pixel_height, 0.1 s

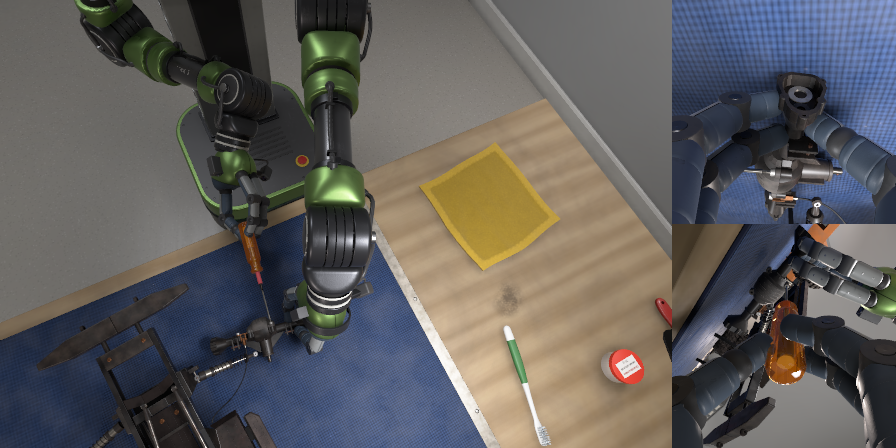R -106 672 244, 29 11 -95, 71 -69 13, 7, tips 0 -14 144, 12 7 145, -12 14 145. L -20 694 104, -32 95 1, 31 12 -94, 9, tips 0 21 144, 12 -8 144, -12 -3 145. Camera 722, 6 93 36, 100 -6 0

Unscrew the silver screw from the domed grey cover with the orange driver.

R248229050524509426493t500534479i500476486m500467481 L296317027500500500491t500466483i500533476m500522487
